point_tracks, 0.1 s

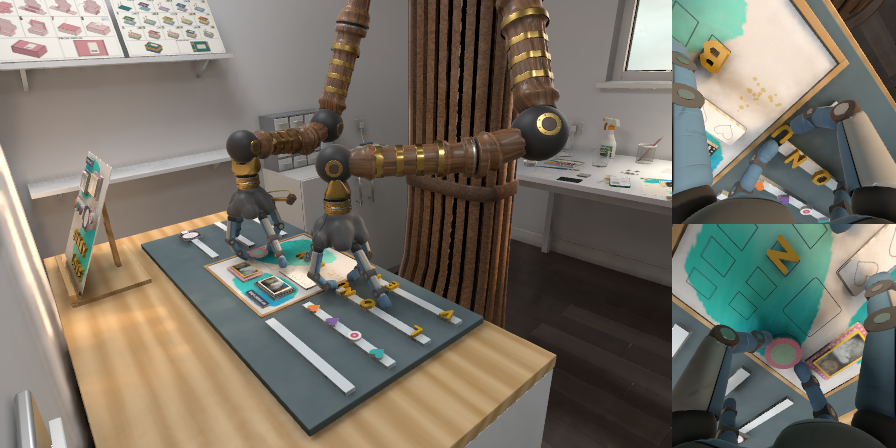R -213 70 1148, 6 93 37, -79 27 -55, 52, tips 0 -36 179, 134 0 167, 0 36 179, -134 0 167. L 15 139 976, 6 93 37, 80 -27 54, 31, tips 0 26 163, 144 0 159, 0 -25 163, -145 0 159. Base. Camera 505, -6 -93 -36
0: (250.8, 207.3, 1.104)
1: (268.2, 244.9, 1.168)
2: (244.4, 252.9, 1.128)
3: (0.000, -0.036, 0.179)
4: (0.134, 0.000, 0.167)
5: (0.000, 0.036, 0.179)
6: (-0.134, 0.000, 0.167)
10: (338.5, 235.3, 0.932)
11: (350.1, 279.2, 0.990)
12: (332.6, 286.8, 0.962)
13: (0.000, 0.026, 0.163)
14: (0.144, 0.000, 0.159)
15: (0.000, -0.025, 0.163)
16: (-0.145, 0.000, 0.159)
base: (0.000, 0.000, 0.000)

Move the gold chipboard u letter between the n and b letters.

0: (250.9, 207.9, 1.105)
1: (266.0, 246.3, 1.165)
2: (247.0, 252.7, 1.133)
3: (0.000, -0.034, 0.178)
4: (0.135, 0.000, 0.167)
5: (0.000, 0.032, 0.178)
10: (338.8, 238.2, 0.934)
11: (350.4, 281.9, 0.992)
12: (332.8, 289.5, 0.964)
14: (0.146, 0.000, 0.158)
15: (0.000, -0.026, 0.163)
16: (-0.147, 0.000, 0.157)
